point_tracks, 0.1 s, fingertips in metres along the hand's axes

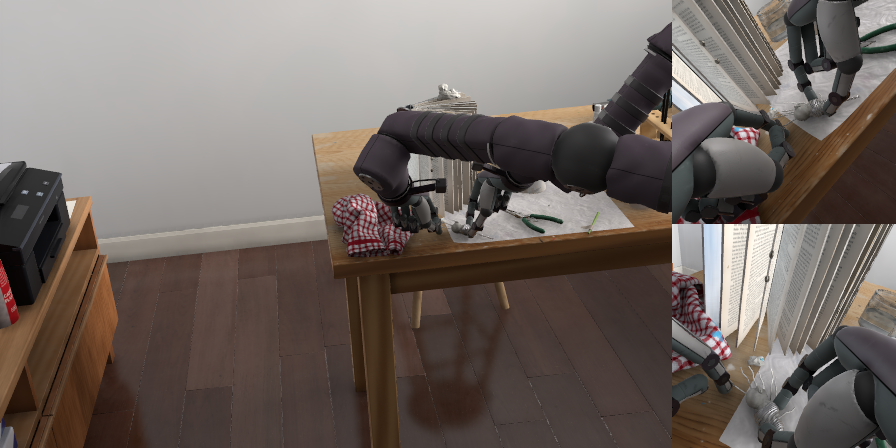R 260 6 1708, -30 84 46, -7 -50 86, 6, tips 17 27 139, 15 58 140, 7 38 65, -10 37 57, -23 35 52. L 165 44 1660, 21 88 43, -26 47 -84, 0, tips 34 -89 106, 29 -116 141, 6 -31 67, -9 -29 61, -21 -30 57. Camera 1524, -8 -90 -43
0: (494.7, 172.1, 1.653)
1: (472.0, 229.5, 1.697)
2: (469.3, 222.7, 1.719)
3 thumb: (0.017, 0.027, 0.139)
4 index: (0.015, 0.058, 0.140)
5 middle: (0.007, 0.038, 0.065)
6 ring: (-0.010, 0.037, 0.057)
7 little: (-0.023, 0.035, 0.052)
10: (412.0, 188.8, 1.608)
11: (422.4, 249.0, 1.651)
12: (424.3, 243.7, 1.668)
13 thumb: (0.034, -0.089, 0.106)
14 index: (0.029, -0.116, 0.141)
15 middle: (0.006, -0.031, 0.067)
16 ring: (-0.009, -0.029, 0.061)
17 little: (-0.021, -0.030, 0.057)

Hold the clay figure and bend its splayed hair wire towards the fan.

0: (495.0, 173.1, 1.654)
1: (472.2, 229.9, 1.700)
2: (470.0, 224.7, 1.717)
3 thumb: (0.016, 0.039, 0.136)
4 index: (0.017, 0.045, 0.136)
7 little: (-0.023, 0.036, 0.051)
10: (411.7, 187.3, 1.613)
11: (422.1, 247.5, 1.656)
12: (424.0, 242.2, 1.673)
14 index: (0.029, -0.119, 0.140)
15 middle: (0.005, -0.032, 0.068)
